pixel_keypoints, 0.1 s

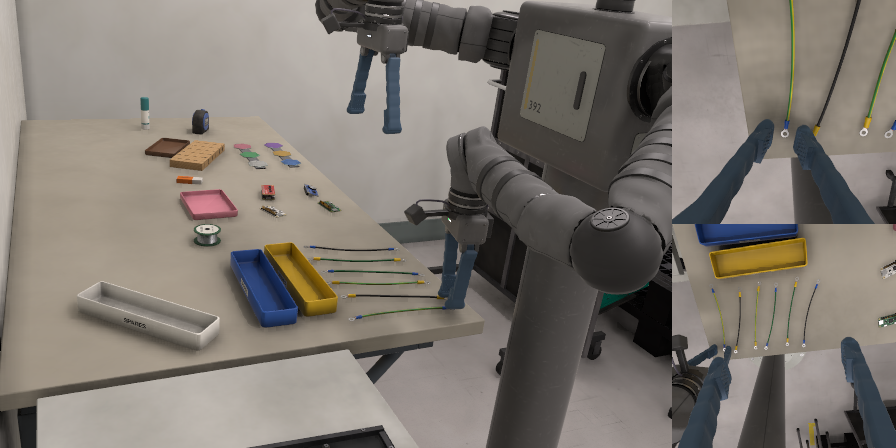R 66 -190 1192, -8 92 38, -42 -38 82, 124. L 200 123 1161, -8 92 38, -15 -39 91, 24. Camera 1372, 8 -92 -38

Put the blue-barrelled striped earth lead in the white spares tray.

L624512501611600497617613505
